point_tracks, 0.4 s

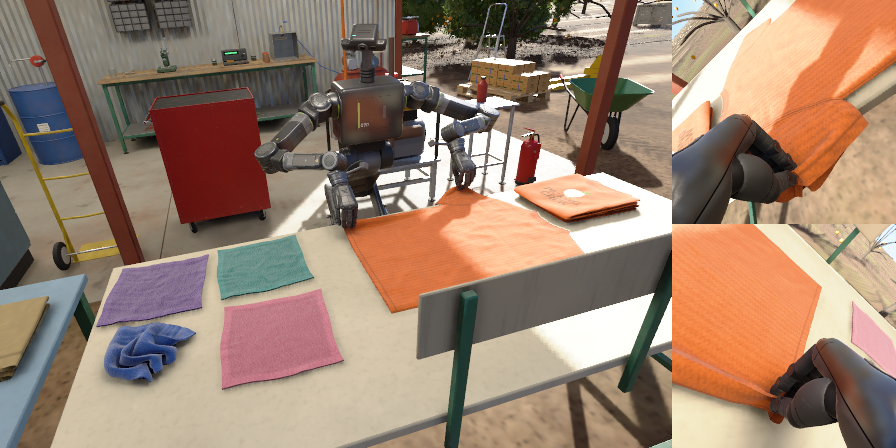R 53 -1 1407, 7 88 47, 28 43 -86, 0, tips 14 37 125, 22 51 126, 2 51 126, -12 46 122, -27 49 109. L 493 -148 1617, 7 88 47, -27 -43 86, 0, tips 14 -40 124, 21 -50 126, 4 -49 125, -12 -47 122, -27 -49 109. Base. Camera 1516, -6 -87 -48
0: (348.2, 191.0, 1.351)
1: (349.3, 221.5, 1.416)
2: (351.0, 223.9, 1.398)
3: (0.014, 0.037, 0.125)
4: (0.022, 0.051, 0.126)
5: (0.002, 0.051, 0.126)
6: (-0.012, 0.046, 0.122)
7: (-0.027, 0.049, 0.109)
10: (460.7, 157.2, 1.561)
11: (457.1, 185.1, 1.625)
12: (459.8, 186.9, 1.608)
13: (0.014, -0.040, 0.124)
14: (0.021, -0.050, 0.126)
15: (0.004, -0.049, 0.125)
16: (-0.012, -0.047, 0.122)
17: (-0.027, -0.049, 0.109)
base: (0.000, 0.000, 0.000)

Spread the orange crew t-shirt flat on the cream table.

0: (345.1, 186.8, 1.382)
1: (346.2, 216.7, 1.447)
2: (347.9, 219.1, 1.430)
3: (0.021, 0.084, 0.098)
4: (0.018, 0.025, 0.112)
5: (0.005, 0.037, 0.118)
7: (-0.028, 0.049, 0.109)
10: (455.6, 154.2, 1.592)
11: (452.3, 181.7, 1.656)
12: (454.8, 183.4, 1.639)
13: (0.021, -0.083, 0.098)
14: (0.018, -0.024, 0.111)
15: (0.005, -0.036, 0.118)
17: (-0.028, -0.049, 0.109)
